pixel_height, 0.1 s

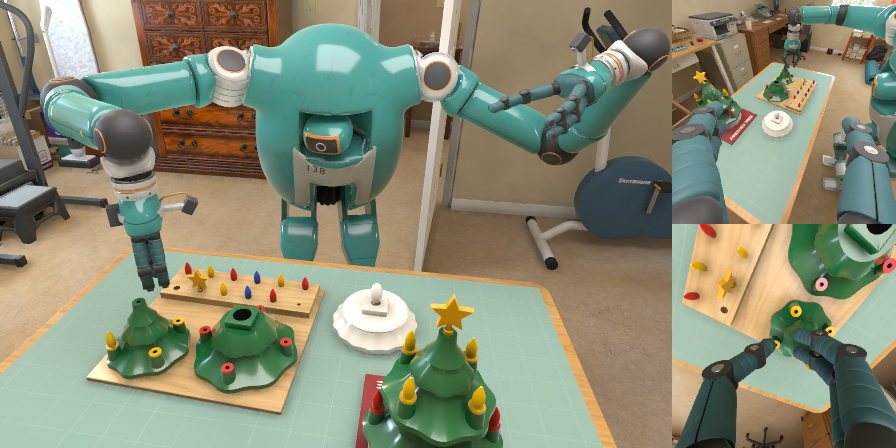R -292 422 595, 1 100 -1, 38 -1 -93, 19, tips 0 -18 146, 12 18 147, -12 18 147. L 313 189 729, -88 40 -26, -27 4 96, 126, tips 0 75 145, 12 -74 147, -12 -74 147. Base. Camera 553, 0 48 88, 100 -1 0

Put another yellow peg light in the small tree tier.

R182270114500492500501t500499500i500500500m500500500
